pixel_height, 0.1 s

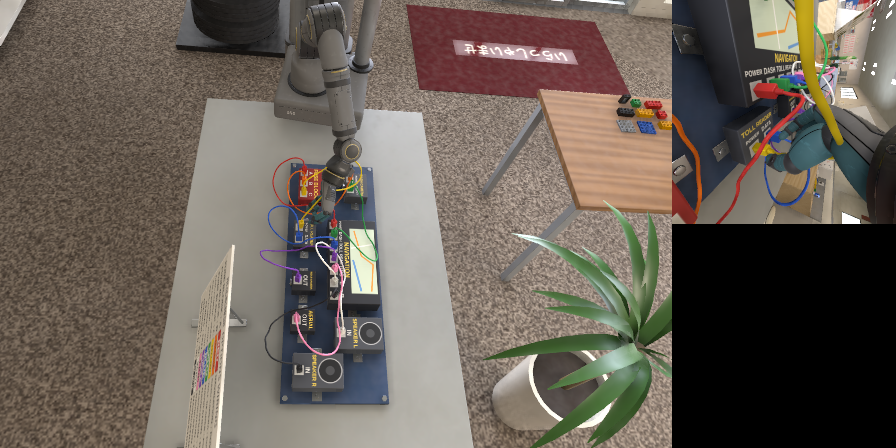R 45 1090 684, -62 78 -8, 19 5 -98, 15, tips 13 20 104, 12 60 105, 6 36 61. Base. Camera 1184, 9 85 52, 99 -11 0

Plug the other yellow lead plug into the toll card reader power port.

R317204145498503499515t500488500i500510500m500500500 B500500500
